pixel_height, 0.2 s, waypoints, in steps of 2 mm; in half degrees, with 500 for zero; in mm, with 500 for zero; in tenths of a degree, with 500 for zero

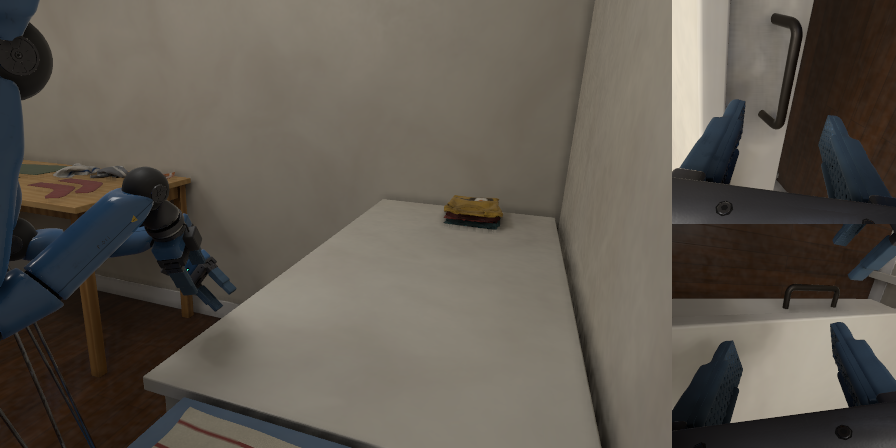R -280 371 896, 18 88 45, -2 -45 89, 71. L -272 516 1096, 73 62 -29, -57 79 23, 60. Base. Camera 1287, 1 28 96, 100 -2 0

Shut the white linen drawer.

R191265463500501500517 L207282401500501500524
